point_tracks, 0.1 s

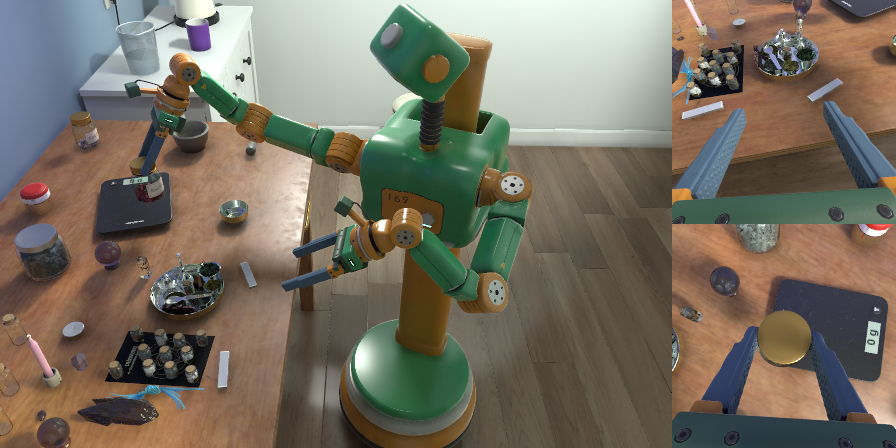R -417 -132 1201, -49 79 36, -36 -56 75, 51. L -75 81 1018, -85 32 42, 15 -61 78, 80. Camera 812, -1 -78 -63
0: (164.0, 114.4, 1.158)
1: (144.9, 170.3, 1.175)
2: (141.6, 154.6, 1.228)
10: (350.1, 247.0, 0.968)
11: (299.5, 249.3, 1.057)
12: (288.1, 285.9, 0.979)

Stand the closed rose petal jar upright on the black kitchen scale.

0: (152.3, 111.9, 1.181)
1: (131.3, 163.8, 1.207)
2: (132.6, 150.0, 1.255)
10: (350.1, 247.0, 0.968)
11: (299.5, 249.3, 1.057)
12: (288.2, 286.0, 0.979)
